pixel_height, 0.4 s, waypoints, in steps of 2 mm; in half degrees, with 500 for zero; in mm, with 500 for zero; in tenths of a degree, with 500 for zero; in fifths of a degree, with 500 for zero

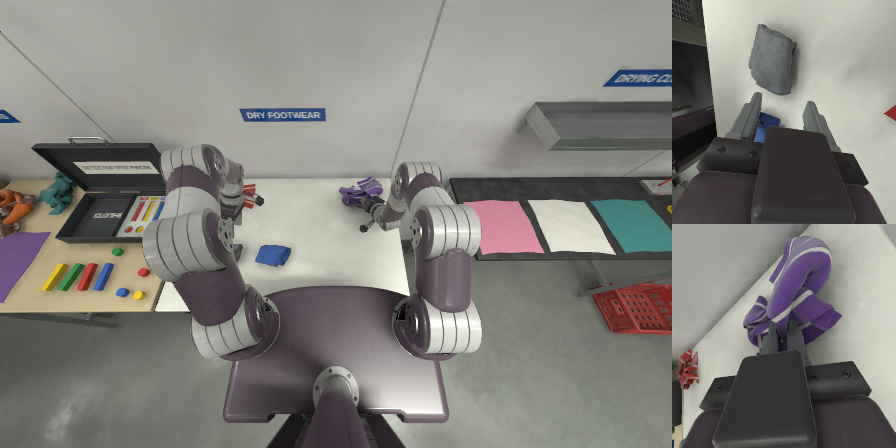R 128 791 568, -25 57 78, 84 52 -12, 14. L -373 718 394, -23 90 -36, 4 38 92, 60. Base. Head 0 60. Camera 1687, 0 87 50, 100 0 0

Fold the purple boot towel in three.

R365200448500500500493 L233227485 B500500500
